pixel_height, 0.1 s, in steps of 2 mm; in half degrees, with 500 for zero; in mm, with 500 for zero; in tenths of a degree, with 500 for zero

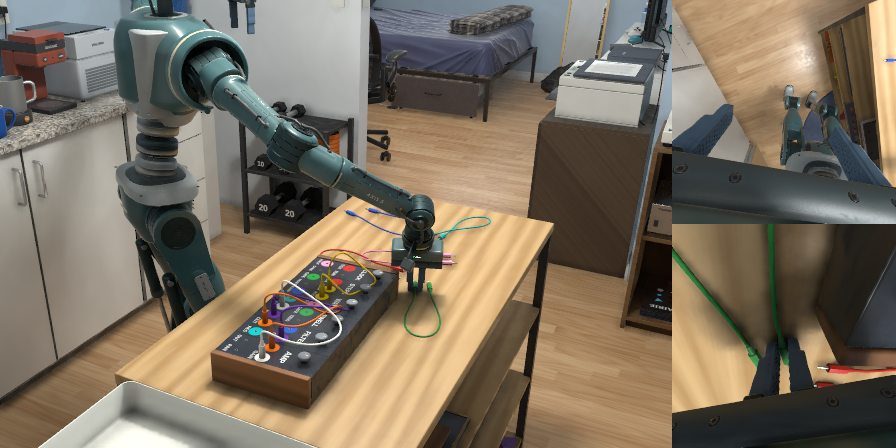R 185 807 1472, 3 97 25, -99 0 12, 11. L -270 348 2190, 0 100 0, 50 0 -87, 110. Base. Camera 1621, 0 41 91, 100 -1 0

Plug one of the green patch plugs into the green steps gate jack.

R413286405500500501489 L242026636 B500500500
